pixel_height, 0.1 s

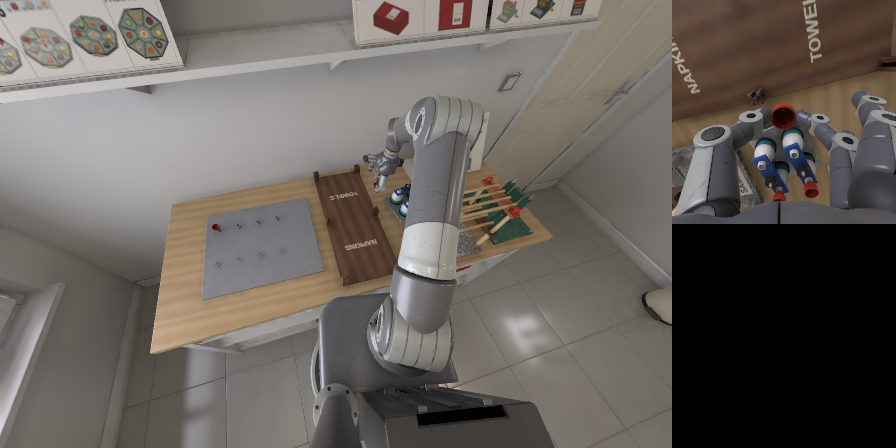R 191 761 709, -13 99 1, 5 0 100, 28, tips 0 -27 176, 30 94 176, 0 24 178, -30 95 176. Base. Head -5 57. Camera 922, 0 84 54, 100 0 0

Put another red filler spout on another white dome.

R388181164501497500486t500509497i500500500m500485496r500500500 B500500500 E500500
